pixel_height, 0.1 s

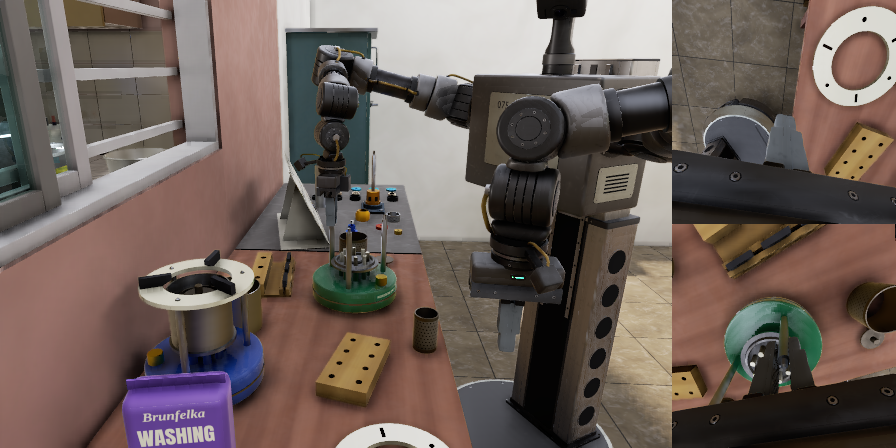R -11 363 1131, 0 100 0, 21 0 98, 12. L 235 361 578, 0 100 0, -98 0 19, 0. Base. Camera 542, 0 31 95, 100 0 0

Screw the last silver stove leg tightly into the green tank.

R331219179500562500497 L506340182500500500500 B500500500
